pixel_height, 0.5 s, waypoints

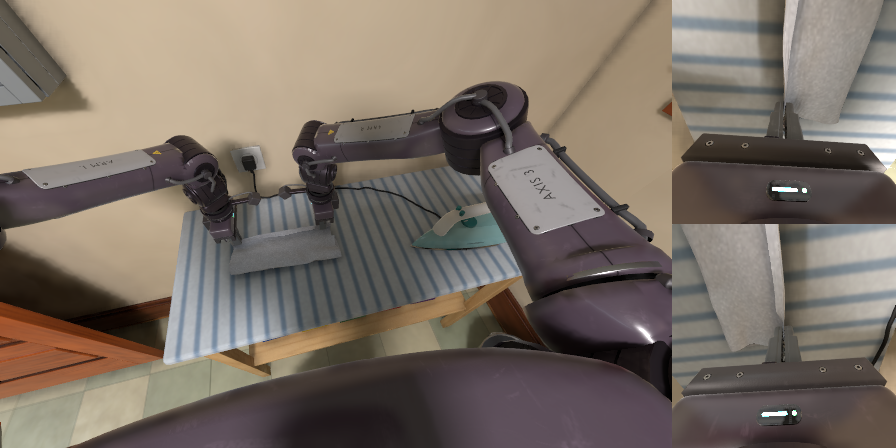R -39 590 423, -1 100 -1, -21 1 98, 2. L -275 590 369, 0 100 0, 20 0 -98, 2. Base. Camera 631, 0 81 58, 100 0 0

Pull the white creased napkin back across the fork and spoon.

R321224022501501499515 L238239022501500501518 B500500500
